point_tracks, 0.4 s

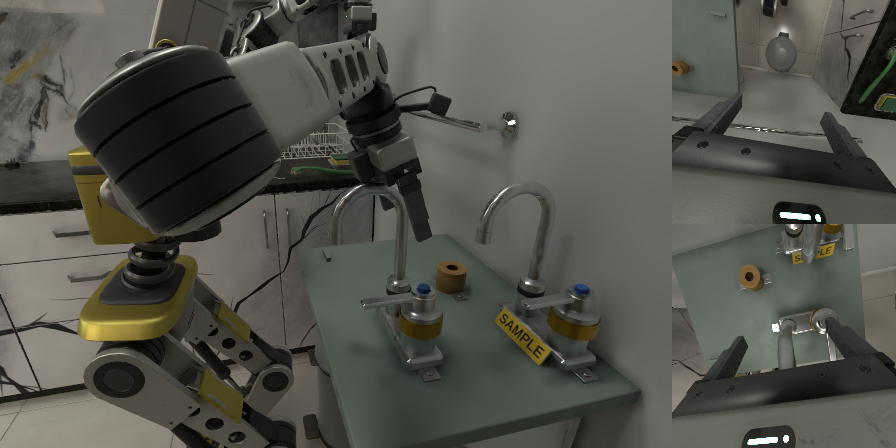R 97 -13 526, 35 83 44, 24 37 -90, 110. L 50 -391 903, 1 92 39, -15 -38 91, 110. Base. Camera 379, -1 -92 -39
0: (377.5, 135.7, 0.474)
1: (385.6, 199.5, 0.584)
2: (422.8, 231.3, 0.468)
10: (355.9, 8.8, 0.857)
11: (350.3, 64.9, 0.963)
12: (360.8, 64.3, 0.844)
base: (0.000, 0.000, 0.000)

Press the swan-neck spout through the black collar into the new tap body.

0: (373.0, 117.0, 0.460)
1: (381.5, 185.9, 0.571)
2: (418.8, 215.7, 0.455)
10: (355.9, 8.9, 0.857)
11: (350.3, 65.0, 0.963)
12: (360.7, 64.4, 0.844)
